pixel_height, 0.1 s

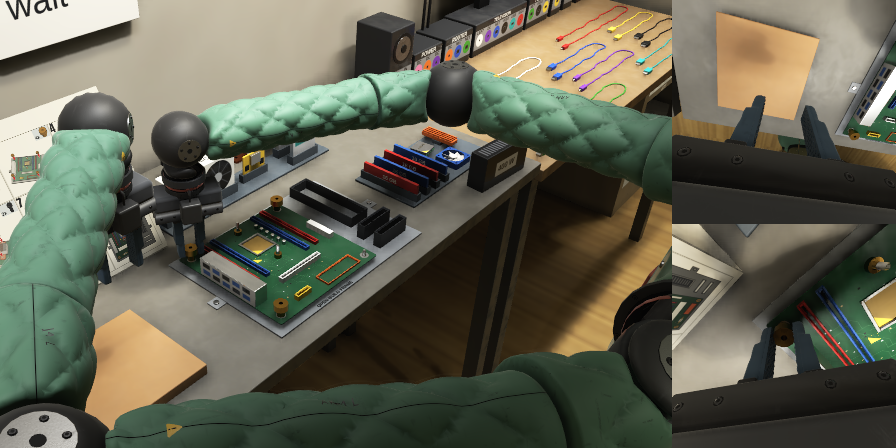R -222 783 1042, 0 100 0, 93 0 38, 21. L -273 648 819, 1 100 0, 65 -1 76, 42. Camera 823, 2 57 82, 100 -3 0

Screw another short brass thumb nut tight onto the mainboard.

R190247039500537500479 L119264175
